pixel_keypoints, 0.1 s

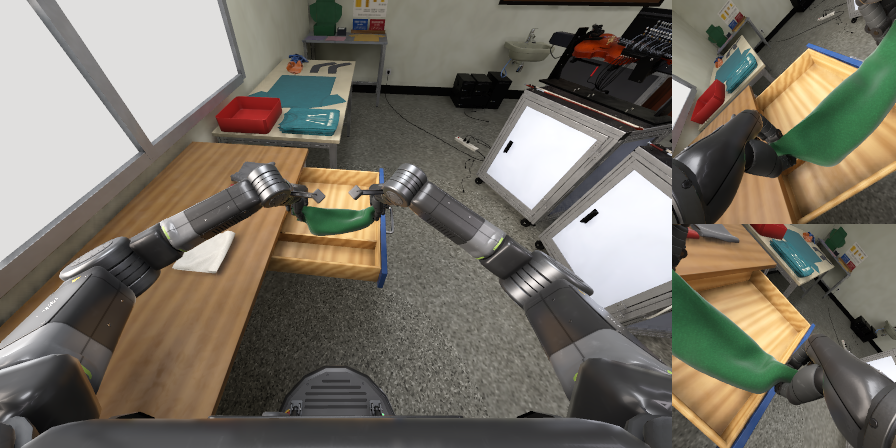R 118 -32 690, 0 65 76, -12 -75 65, 1, tips 11 32 125, 18 47 124, 5 50 127, -13 48 122, -28 60 109. L -105 -30 688, 0 64 77, -21 75 -63, 1, tips 17 -35 126, 24 -50 126, 5 -51 127, -13 -47 122, -27 -49 109. Base. Head 0 49. Camera 1446, 0 -65 -76

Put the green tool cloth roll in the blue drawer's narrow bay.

R542438501537486505536482496t506528490i502488495m499491495r500500500l500500500 L459439503464487507465482498t500472489i496513494m500509496r500500501l500499500 B500500500
